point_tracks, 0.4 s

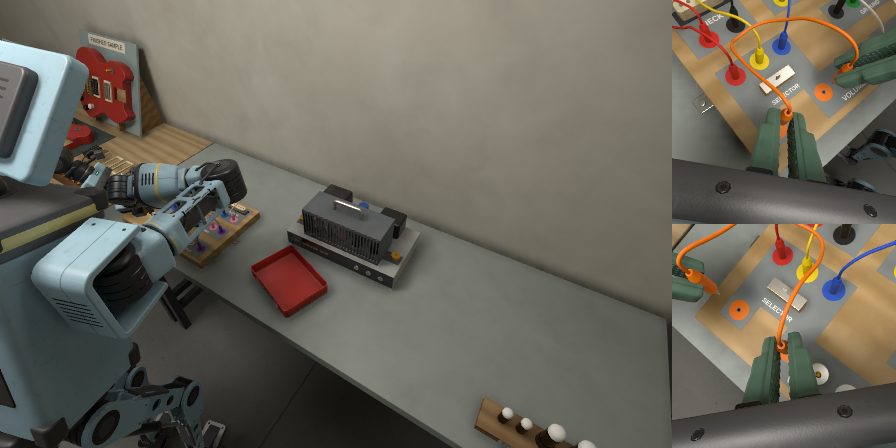R -625 -50 1160, -17 21 96, 95 -21 22, 9. L -710 -97 1182, 65 47 60, 15 69 -71, 9. Base. Camera 864, -1 -72 -70
0: (133.5, 198.1, 1.044)
1: (142.6, 208.9, 1.157)
2: (152.0, 207.1, 1.163)
10: (87.9, 174.7, 1.110)
11: (124.6, 197.1, 1.171)
12: (126.9, 191.7, 1.192)
base: (0.000, 0.000, 0.000)

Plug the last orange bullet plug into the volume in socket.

0: (135.1, 201.3, 1.053)
1: (145.4, 211.4, 1.167)
2: (151.8, 210.2, 1.171)
10: (93.3, 183.4, 1.134)
11: (129.3, 204.1, 1.199)
12: (130.9, 200.3, 1.213)
